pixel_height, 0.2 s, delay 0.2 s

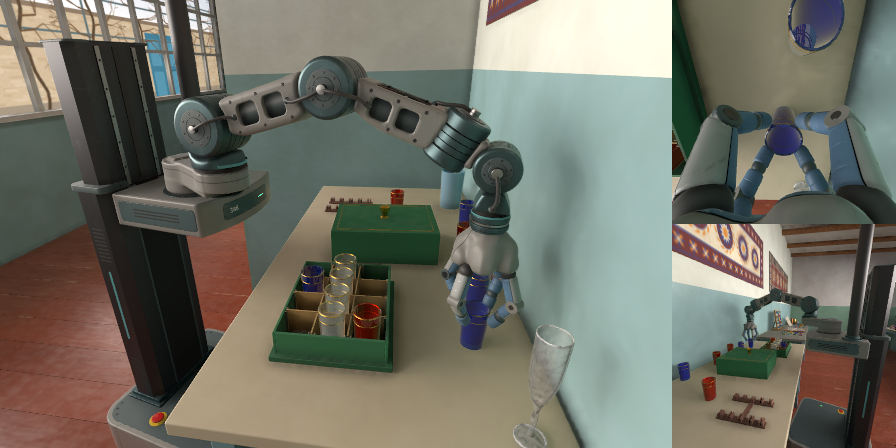R 242 406 559, 0 100 0, 59 0 -81, 49, tips 0 -35 157, 34 0 157, 0 34 157, -33 0 157. Base. Camera 481, -1 39 92, 100 2 0

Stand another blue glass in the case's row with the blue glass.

R475308075500500500493t500501500i500500500m500494500r500500500 B500500500
